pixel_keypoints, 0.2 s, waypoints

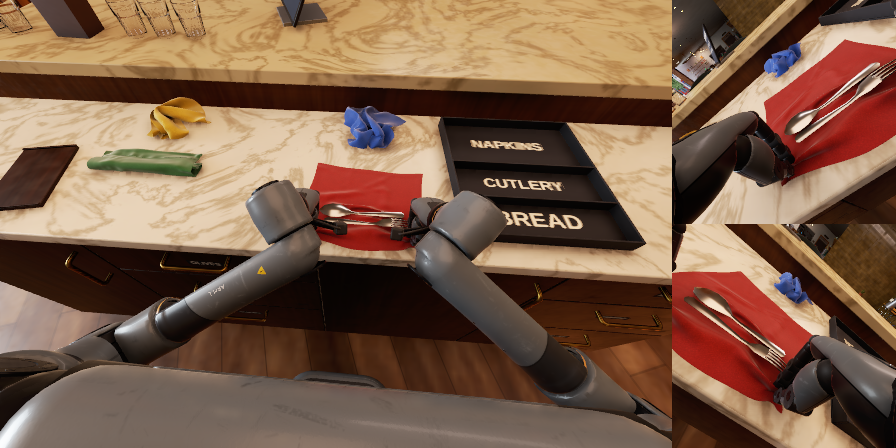R 168 24 582, -1 58 82, 7 -82 57, 0, tips 15 34 124, 23 47 124, 6 48 124, -13 48 121. L -56 5 594, 0 57 82, -8 82 -56, 0, tips 16 -38 124, 24 -50 125, 6 -49 125, -13 -47 121. Base. Head 5 56. Camera 511, 0 -56 -83

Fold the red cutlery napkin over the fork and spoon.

R591464511576523509576512509t505531487i499487493m500491495r500500500 L469448504473508503474497503t504469485i498519491m500510494r500500500
